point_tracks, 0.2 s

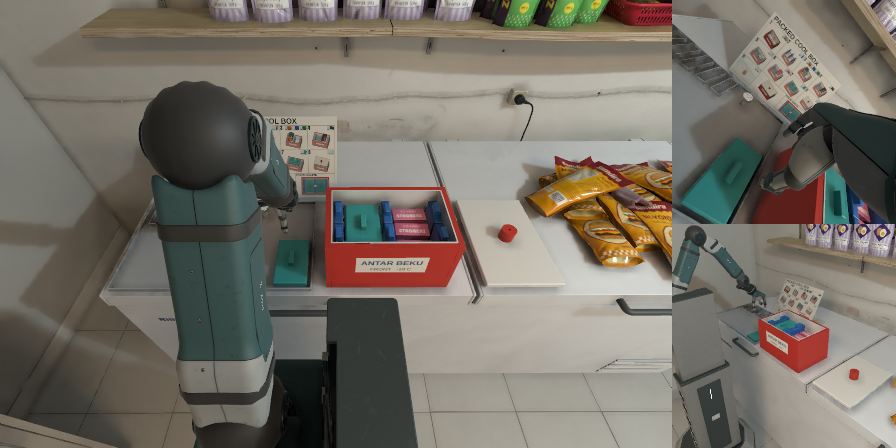R -135 -18 877, 0 67 74, 1 -74 67, 45, tips 15 6 124, 15 88 125, 6 43 74. Base. Head -90 48. Camera 865, 0 -67 -74
0: (280.5, 183.2, 0.787)
1: (284.5, 225.2, 0.855)
2: (287.1, 208.0, 0.898)
3: (0.015, 0.006, 0.124)
4: (0.015, 0.088, 0.125)
5: (0.006, 0.043, 0.074)
base: (0.000, 0.000, 0.000)
head: (-1.570, 0.839)

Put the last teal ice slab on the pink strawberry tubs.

0: (281.4, 195.7, 0.819)
1: (285.2, 235.4, 0.886)
2: (287.7, 218.0, 0.930)
3: (0.015, 0.005, 0.124)
5: (0.006, 0.044, 0.074)
